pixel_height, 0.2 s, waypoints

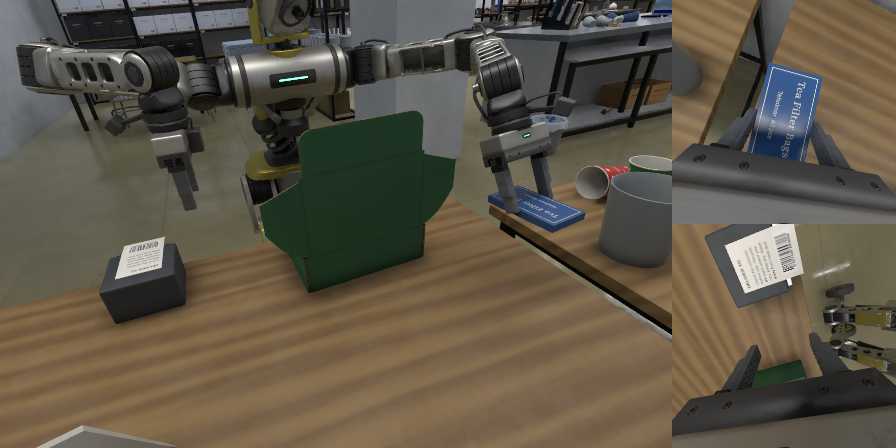R -284 267 588, 0 100 1, -28 -1 96, 68. L 310 307 555, 21 89 -41, -88 0 -47, 74. Base. Camera 448, -4 51 86, 100 8 0

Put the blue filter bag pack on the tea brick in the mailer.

R190193181 L510186141501482501492 B500500500
